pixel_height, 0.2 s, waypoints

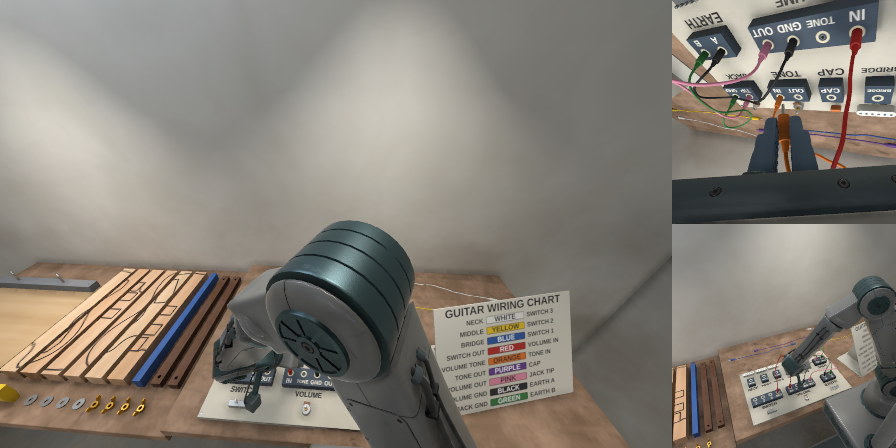R -86 594 326, 45 77 46, -89 33 32, 10. Base. Camera 769, 0 53 85, 100 0 0

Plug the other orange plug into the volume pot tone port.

R290371147510510512490 B500500500
